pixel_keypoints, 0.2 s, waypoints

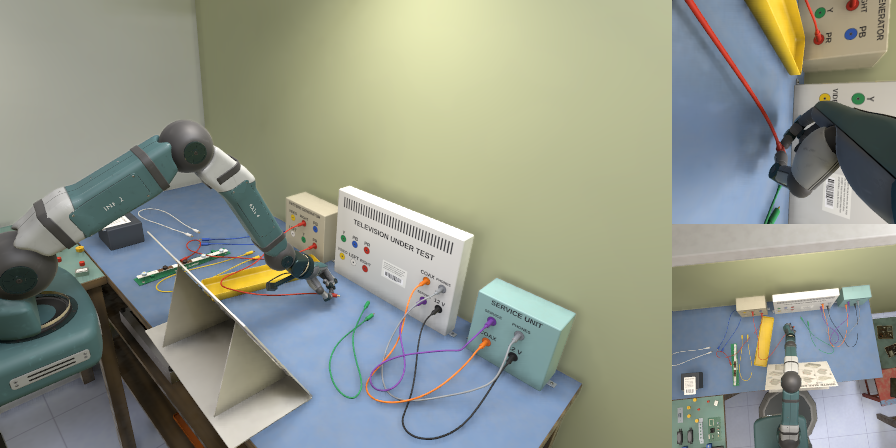R -5 201 1198, 58 79 21, 22 -40 89, 0, tips 18 35 106, 19 55 108, 7 43 67. Base. Camera 720, 5 -90 -43

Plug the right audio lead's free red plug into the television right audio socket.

R472548497498600494499594495t500504498i501495497m500500497 B500500500
